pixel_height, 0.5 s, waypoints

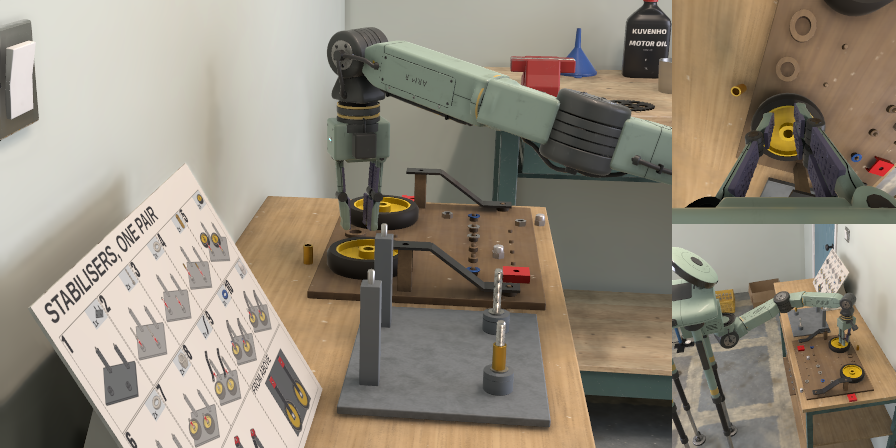R 35 471 1532, 1 100 0, 97 -1 22, 25. Base. Camera 551, 0 30 95, 100 0 0

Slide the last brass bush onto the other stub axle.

R354219072501501501500 B500500500
